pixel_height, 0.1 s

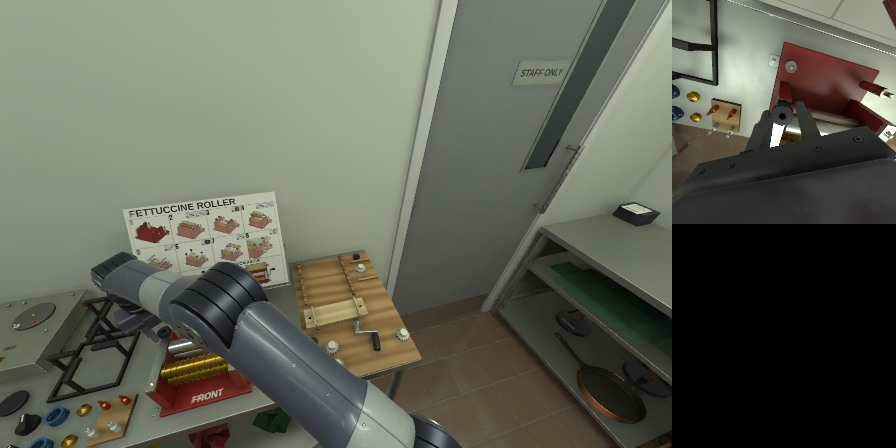R -449 604 346, 0 100 0, 69 0 72, 35. Base. Camera 748, 0 59 81, 100 0 0

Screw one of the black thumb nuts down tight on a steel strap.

R163330146500440499500 B500500500
